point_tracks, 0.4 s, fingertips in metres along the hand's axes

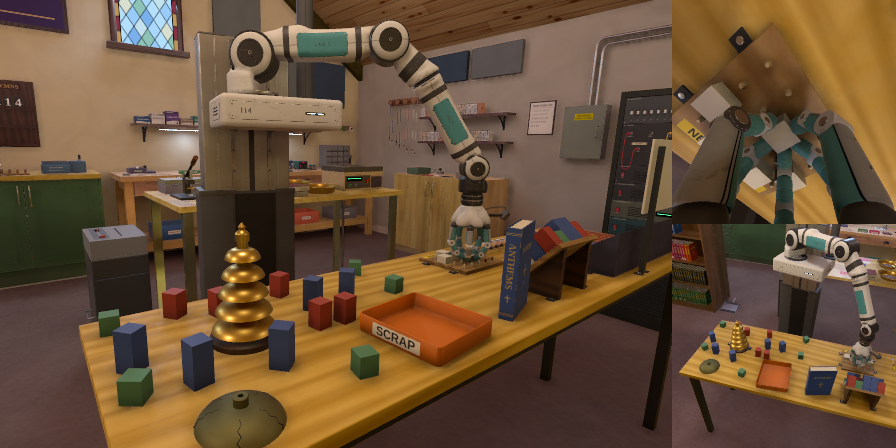R 385 90 1179, 1 98 21, -80 13 -58, 26, tips 0 -26 147, 20 -5 145, 9 15 144, -10 16 144, -21 -5 145. Camera 1055, 2 -98 -19
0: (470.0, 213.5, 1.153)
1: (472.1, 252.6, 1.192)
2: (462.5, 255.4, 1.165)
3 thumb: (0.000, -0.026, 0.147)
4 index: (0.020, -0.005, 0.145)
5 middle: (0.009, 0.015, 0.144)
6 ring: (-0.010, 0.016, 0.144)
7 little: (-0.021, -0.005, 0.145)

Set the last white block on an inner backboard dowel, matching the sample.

0: (469.1, 218.8, 1.157)
1: (469.5, 258.1, 1.192)
2: (463.2, 259.9, 1.174)
3 thumb: (0.000, -0.002, 0.134)
4 index: (-0.004, 0.002, 0.128)
5 middle: (-0.004, -0.003, 0.128)
6 ring: (0.003, -0.002, 0.129)
7 little: (0.005, 0.002, 0.128)
